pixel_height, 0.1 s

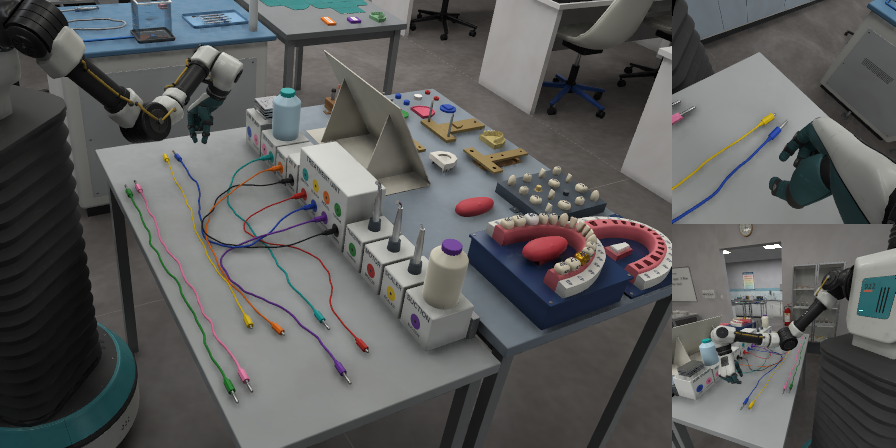R -311 935 1738, 5 91 -41, -73 31 60, 13, tips 15 27 124, 15 66 125, 7 44 74, -10 41 65, -22 39 60. Base. Camera 1022, 5 57 82, 100 -9 0

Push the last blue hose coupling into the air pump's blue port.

R197137087509484505501t500499500i500499500m500500500r500500500l500500500
